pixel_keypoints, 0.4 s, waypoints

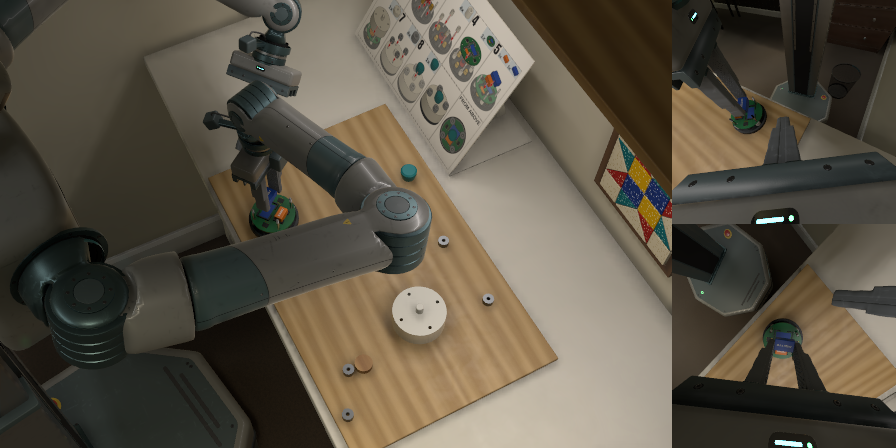R -124 -53 1720, 3 52 85, 46 -77 45, 35. L -176 -151 1767, -30 91 29, -89 -37 26, 0. Base. Camera 1534, -2 -52 -86

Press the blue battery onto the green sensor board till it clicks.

R424400500424470501436441499 L425291500 B500500500
